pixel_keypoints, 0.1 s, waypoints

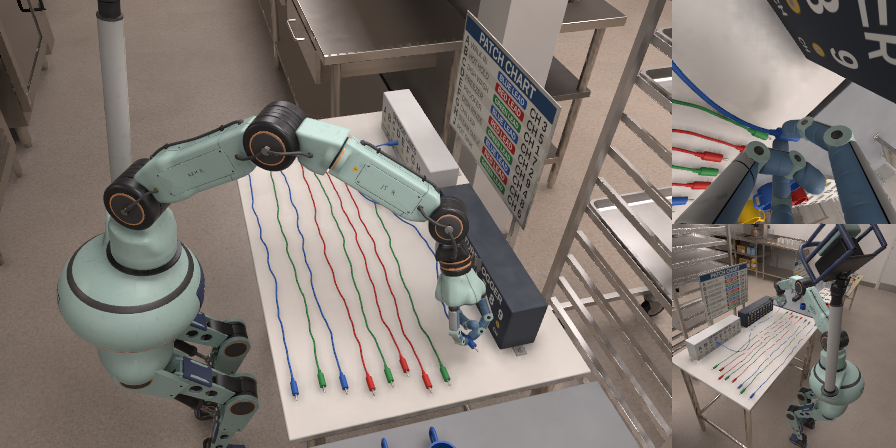R 259 222 1177, 22 91 34, 45 22 -87, 17, tips 0 28 101, 10 1 142, -11 2 143. Base. Camera 1037, 0 -73 -68

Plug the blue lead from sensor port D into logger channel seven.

R618574493625650490633655501t500500500i481500489m518497489 B500500500
